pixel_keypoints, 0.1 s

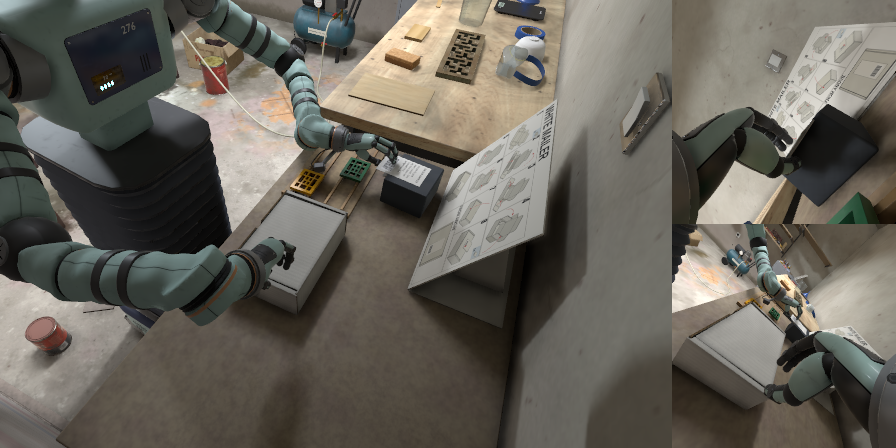R -103 81 631, 5 51 86, 51 -75 42, 30, tips 13 18 104, 17 61 105, 3 61 105. L 127 -153 930, 77 50 40, -58 27 77, 19, tips 13 -23 104, 18 -55 105, 3 -55 105. Base. Camera 665, 6 -66 -75

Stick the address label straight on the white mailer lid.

R422520500428592498447552502t500500500i500500500m500501500 L514362500546409497555402503t500496500i500505500m500506500 B500500500
